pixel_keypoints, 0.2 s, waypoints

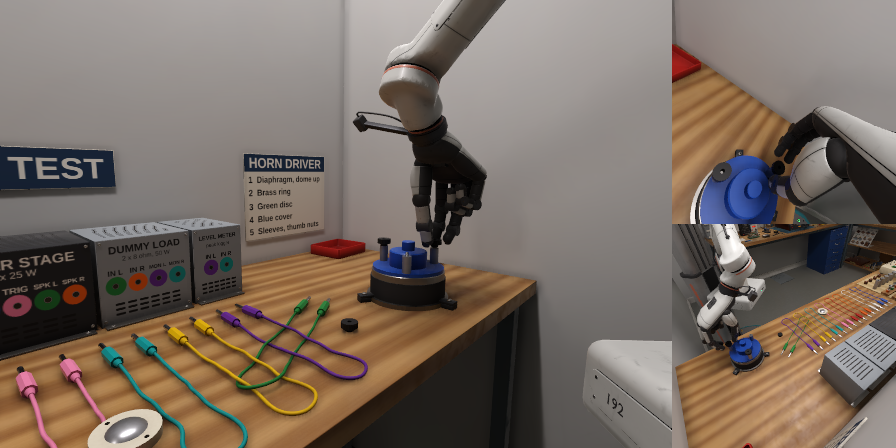R 191 19 713, -1 99 14, 70 -9 70, 32, tips 22 39 177, 34 93 178, 8 92 178, -14 57 87, -30 56 78. Base. Camera 1038, 0 -99 -14

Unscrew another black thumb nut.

R600421502586516517607514485t500501500i500500500m501501500r500500503l500500502 B500500500
